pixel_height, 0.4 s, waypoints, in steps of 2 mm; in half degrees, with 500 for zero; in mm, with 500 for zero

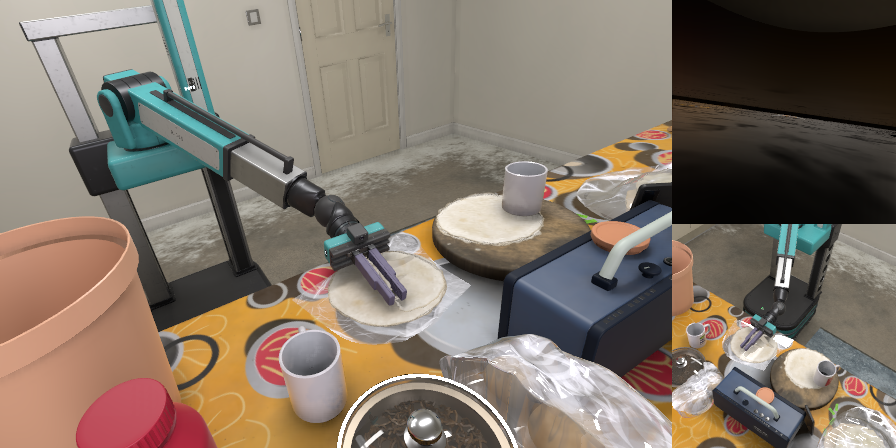R 47 473 552, 42 21 -89, 90 0 43, 14. Camera 1246, -6 50 87, 99 12 0

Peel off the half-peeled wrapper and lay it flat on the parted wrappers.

R394293387499500499497
